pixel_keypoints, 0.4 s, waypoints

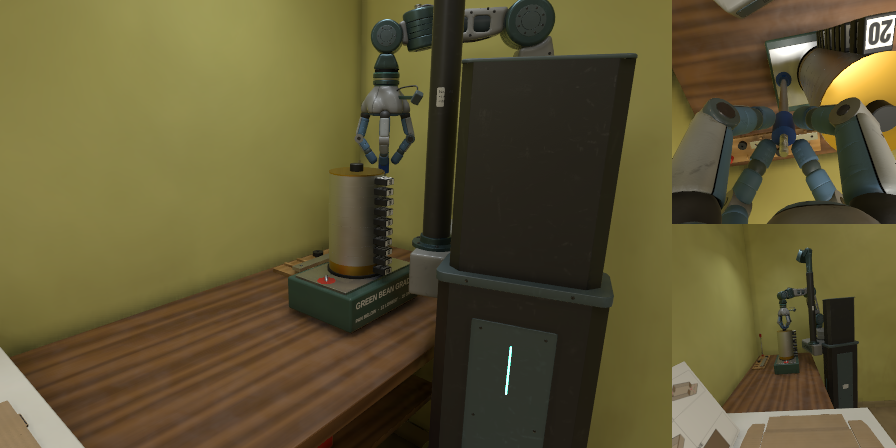R 113 -158 1107, 0 97 26, -99 -3 11, 31, tips 0 -25 158, 26 0 158, 0 25 158, -25 0 158. Base. Camera 478, 0 -97 -26

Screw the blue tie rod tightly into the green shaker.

R548321501552398517541400483t500500500i500500500m500499500r499500500 B500500500
